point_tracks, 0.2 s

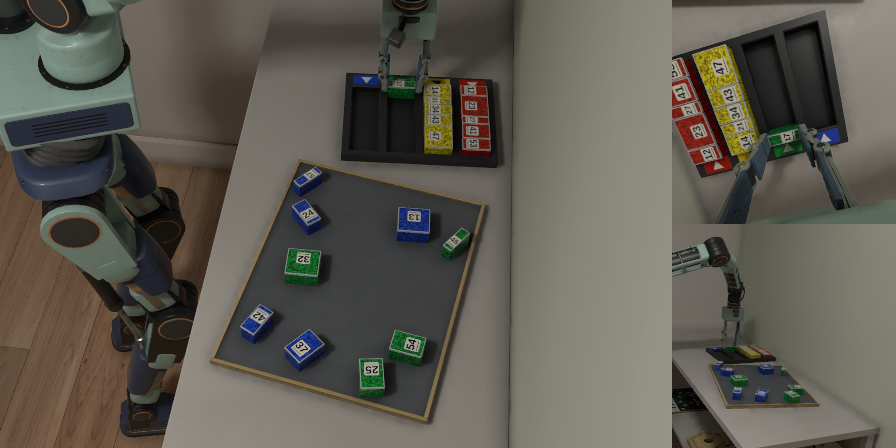R 124 -269 1784, -2 62 79, -100 -5 2, 49. Base. Camera 1288, 2 -62 -79
0: (406.4, 28.6, 1.690)
1: (420.1, 79.6, 1.783)
2: (383.0, 77.8, 1.785)
base: (0.000, 0.000, 0.000)

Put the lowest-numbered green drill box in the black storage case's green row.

0: (406.1, 31.2, 1.693)
1: (418.4, 81.5, 1.787)
2: (384.4, 79.8, 1.789)
